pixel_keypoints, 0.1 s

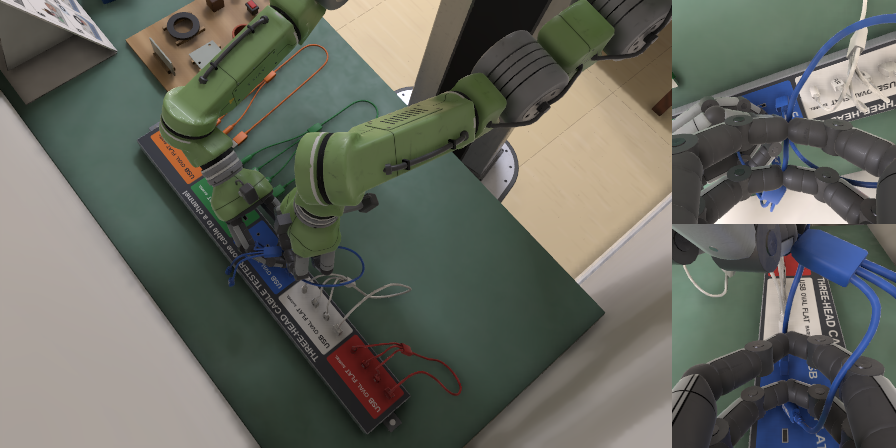R -89 50 956, 51 82 28, -77 57 -27, 0, tips 18 -2 145, 18 6 148, -18 5 144, -18 -2 142. L -55 38 886, -20 39 90, 31 90 -32, 0, tips 18 8 131, 18 -5 131, -18 -7 132, -18 7 132. Base. Camera 980, 6 -36 -93

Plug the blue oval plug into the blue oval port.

R402452501t500539465i500443435m500452451r500545454 L476488500464546500460528500t500493495i500511493m500511493r500489493 B500500500
